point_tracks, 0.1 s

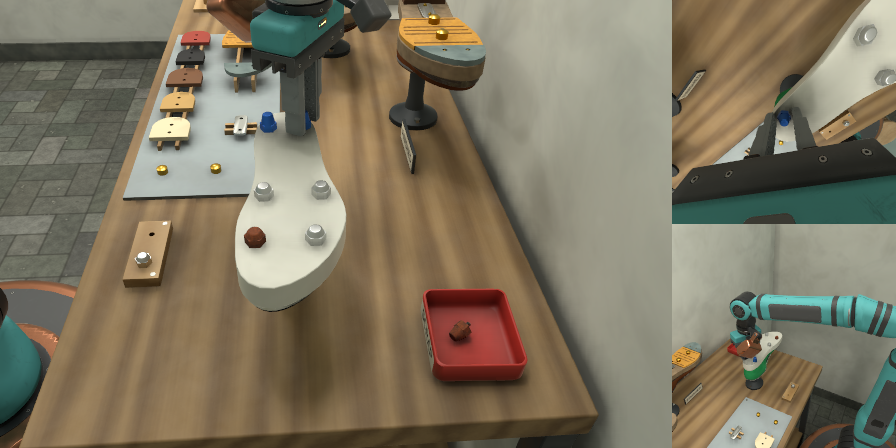R -36 -118 618, -1 76 65, -42 59 -69, 24. Camera 1263, 1 -75 -66
0: (298.5, 4.1, 0.540)
1: (310.8, 106.0, 0.633)
2: (292.3, 124.3, 0.603)

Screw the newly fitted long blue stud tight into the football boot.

0: (298.6, 4.3, 0.540)
1: (305.9, 111.0, 0.625)
2: (297.7, 119.4, 0.611)
